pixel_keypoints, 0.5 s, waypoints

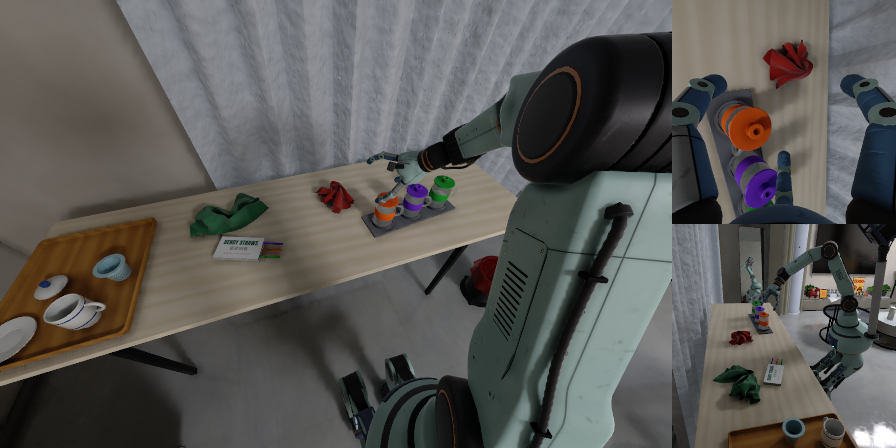R 148 -138 704, -54 15 83, 24 -92 32, 125, tips 0 -70 147, 61 35 147, -61 35 147. Base. Head -18 50. Camera 1451, 0 -64 -77

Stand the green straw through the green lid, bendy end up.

R534434527519488527504444494t500513500i482490499m517490499 B500500500 E500500
